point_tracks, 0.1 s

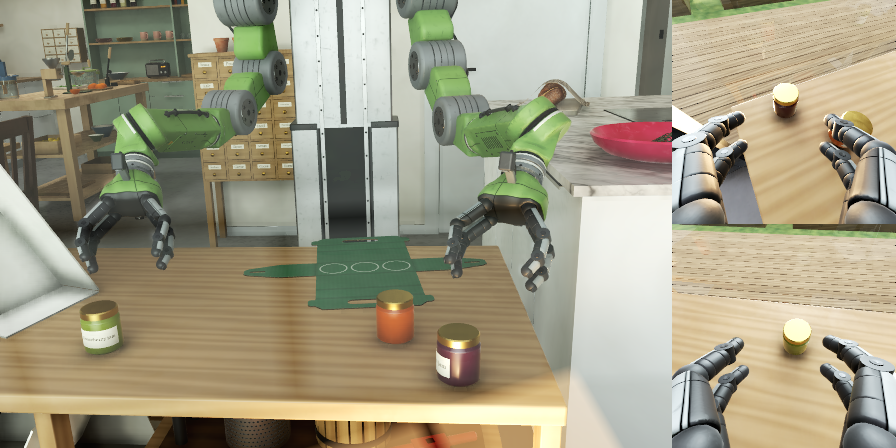R -320 50 967, 7 83 -55, -100 5 -5, 88, tips 18 -52 147, 18 51 147, -18 51 147, -18 -51 147. L 208 60 858, -39 81 -43, -84 -12 52, 88, tips 18 52 147, 18 -52 146, -18 -52 146, -18 52 146. Base. Camera 419, -4 -96 -28
0: (131.7, 191.8, 1.033)
1: (159.6, 253.9, 0.970)
2: (87.3, 257.9, 0.965)
3: (0.018, -0.052, 0.147)
4: (0.018, 0.051, 0.147)
5: (-0.018, 0.051, 0.147)
6: (-0.018, -0.051, 0.147)
10: (514.1, 196.3, 0.910)
11: (452.6, 261.3, 0.886)
12: (531.0, 274.1, 0.830)
13: (0.018, 0.052, 0.147)
14: (0.018, -0.052, 0.146)
15: (-0.018, -0.052, 0.146)
16: (-0.018, 0.052, 0.146)
base: (0.000, 0.000, 0.000)

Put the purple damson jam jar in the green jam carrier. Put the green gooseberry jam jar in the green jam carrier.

0: (132.2, 191.2, 1.035)
1: (160.0, 252.7, 0.971)
2: (87.9, 256.9, 0.966)
4: (0.018, 0.052, 0.147)
5: (-0.018, 0.052, 0.147)
6: (-0.018, -0.052, 0.147)
10: (513.8, 195.5, 0.911)
11: (452.4, 260.4, 0.887)
12: (530.7, 273.0, 0.831)
13: (0.018, 0.053, 0.147)
base: (0.021, 0.010, -0.021)
